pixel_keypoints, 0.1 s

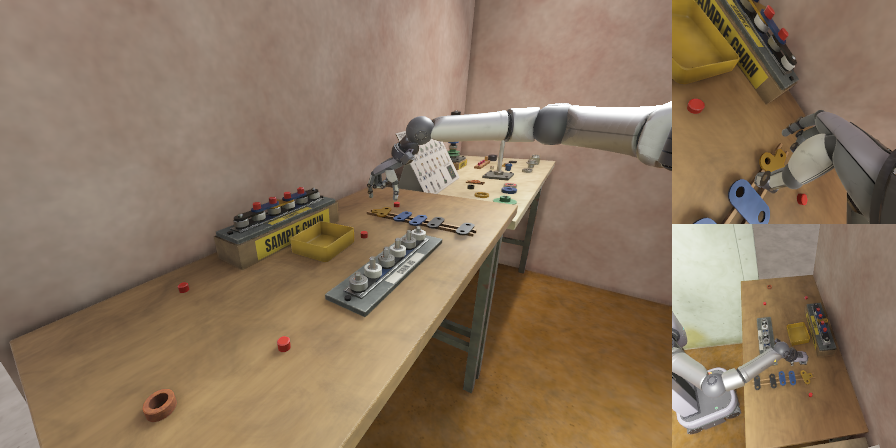R 134 -82 867, 6 93 37, -84 -15 52, 41, tips 12 2 104, 13 76 105, 6 36 62, -8 34 55. Base. Camera 340, -6 -93 -38

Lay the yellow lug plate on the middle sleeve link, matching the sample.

R543400564554462559534458564t500500500i500500500m500500499r500500500 B500500500
